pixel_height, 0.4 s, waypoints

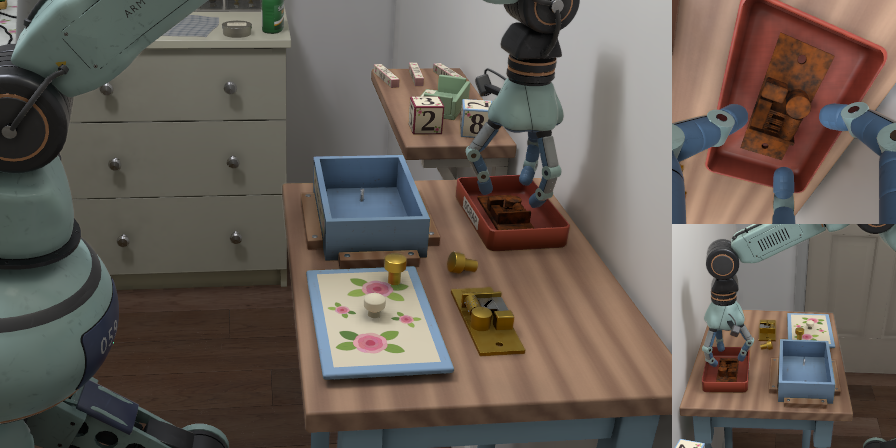R 255 485 1035, 1 100 -1, 100 -1 -2, 62, tips 0 -39 146, 34 19 147, -34 20 146. Base. Camera 541, 1 47 88, 100 -2 0

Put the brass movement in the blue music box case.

R514174089500557500501t500499500i501501500m500500500 B500500500
